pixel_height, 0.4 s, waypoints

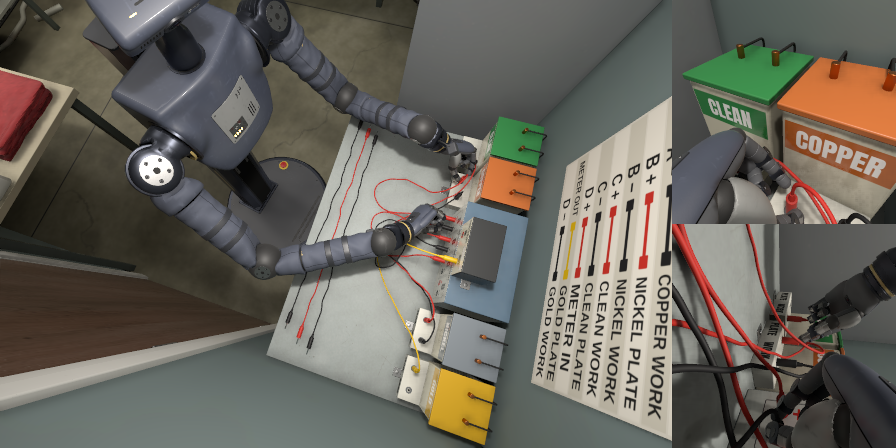R 259 916 237, 80 57 -16, 30 -16 94, 0, tips 18 38 124, 18 53 126, 7 44 70, -9 40 62, -21 39 55. L 337 898 387, 26 82 -52, -89 0 -45, 11, tips 15 -28 124, 15 -66 125, 7 -44 74, -10 -40 66, -22 -39 59. Base. Camera 975, -5 97 26, 100 5 0

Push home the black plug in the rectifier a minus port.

R443226059500501499500t500523491i502478489m500500496r499500496l500501498 L463174074500500500499t500500500i499501500m500500499r500500500l500500500 B500500500
